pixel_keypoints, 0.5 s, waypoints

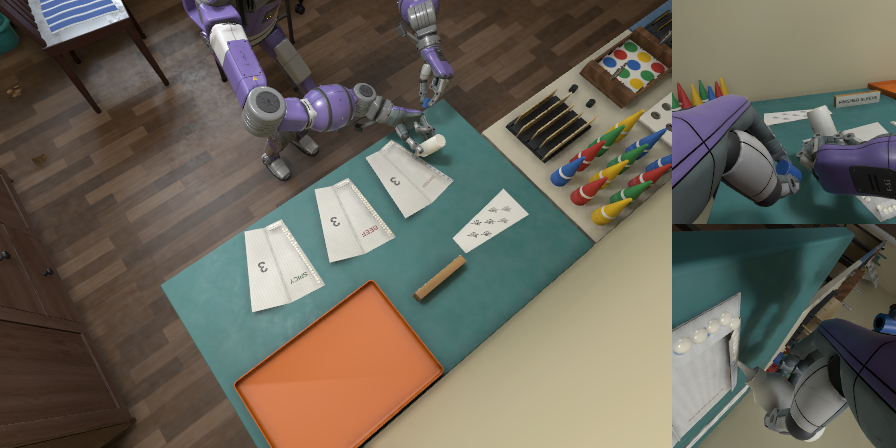R 253 -219 1114, 54 82 -19, 79 -41 46, 30, tips 15 23 124, 24 69 125, 6 69 125, -10 43 56. L 261 -350 1124, -18 82 55, -69 -51 52, 3, tips 15 -34 124, 16 -58 125, 6 -45 62, -10 -43 56. Base. Camera 1021, 1 -36 -93

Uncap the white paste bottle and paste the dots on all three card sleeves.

R577346491598399494606393488t502534487i497481494m500484494r500500500 L604249500588314498592316502t504464482i507536479m500500500r500501500 B500500500
